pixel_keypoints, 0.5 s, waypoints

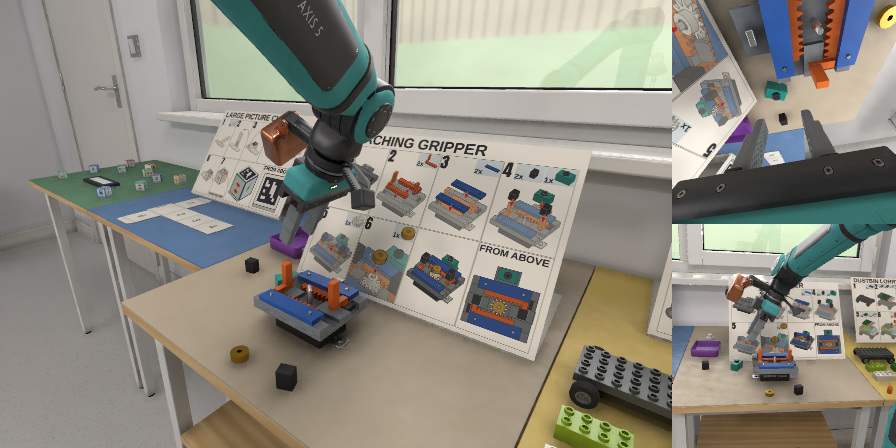R -59 11 621, -36 74 57, -60 28 -75, 43. Camera 351, -1 -94 -35

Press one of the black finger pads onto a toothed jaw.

R446423650437495627413512633
